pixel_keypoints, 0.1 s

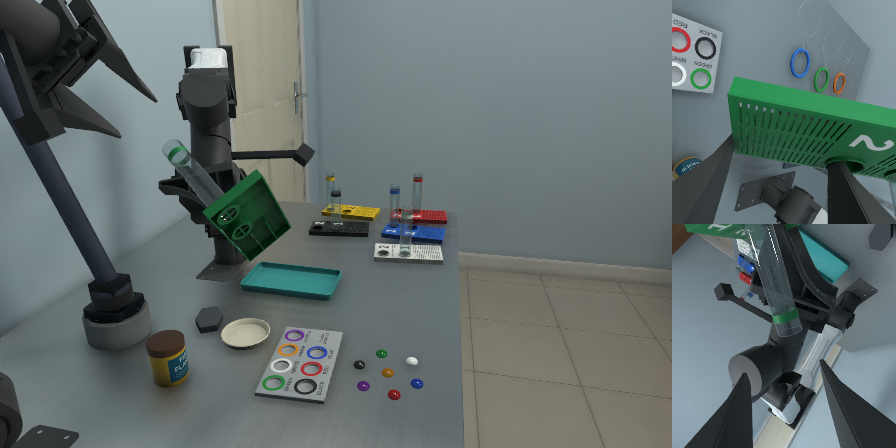R -223 -120 494, 37 24 89, -74 66 13, 54. L -116 13 602, 14 91 -40, -12 -38 -92, 71. Camera 453, -1 -93 -37

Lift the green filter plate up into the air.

R181234504314298505268368502 L400394486381491485412528476
